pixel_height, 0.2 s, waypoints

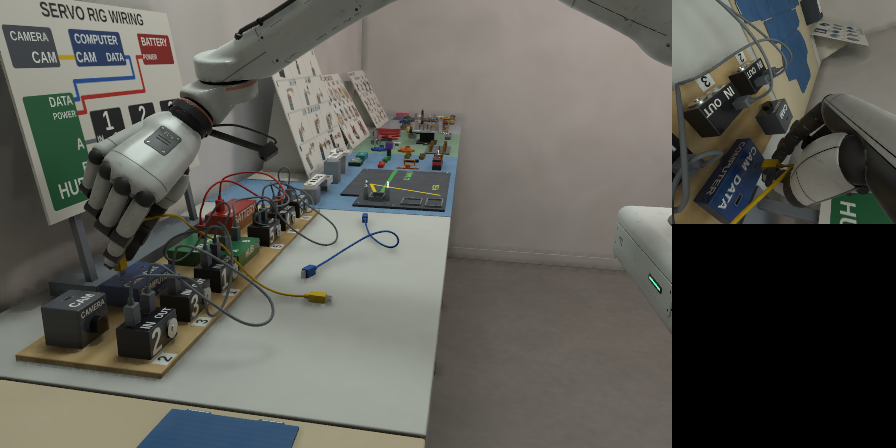R -301 259 769, -53 84 10, -18 0 -98, 0, tips 33 55 176, 30 86 179, 8 53 98, -14 52 85, -30 52 79. Base. Camera 344, 0 28 96, 100 -1 0

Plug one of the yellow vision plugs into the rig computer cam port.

R117250080499494506500t499514495i499486495r500499501l501500500 B500500500
